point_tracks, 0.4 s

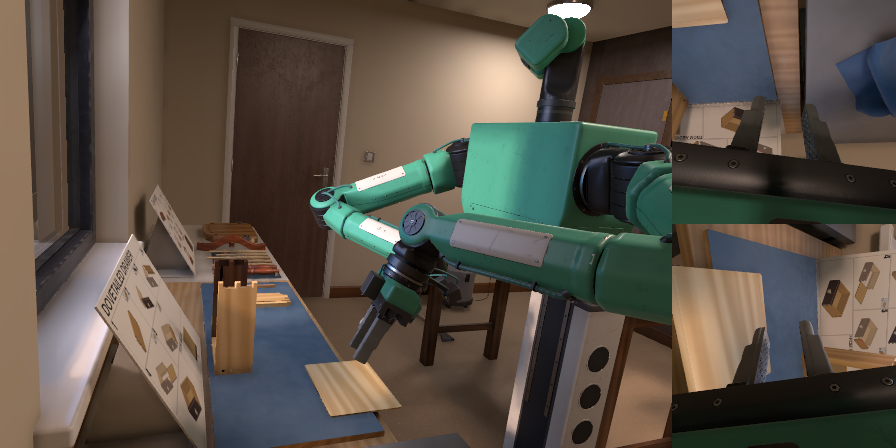R 71 211 870, -65 62 -43, -45 -78 -44, 30. L 38 192 668, -50 86 8, 8 13 -99, 36. Base. Camera 506, 9 -98 -19
0: (404.7, 286.9, 0.922)
1: (375.1, 335.8, 0.881)
2: (364.8, 319.0, 0.859)
10: (399.0, 280.6, 0.659)
11: (362.2, 354.5, 0.640)
12: (357.3, 339.4, 0.695)
base: (0.000, 0.000, 0.000)

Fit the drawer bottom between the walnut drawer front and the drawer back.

0: (427.1, 326.5, 0.971)
1: (393.3, 364.3, 0.911)
2: (390.0, 344.5, 0.894)
10: (398.8, 280.6, 0.659)
11: (362.0, 354.5, 0.640)
12: (357.2, 339.5, 0.695)
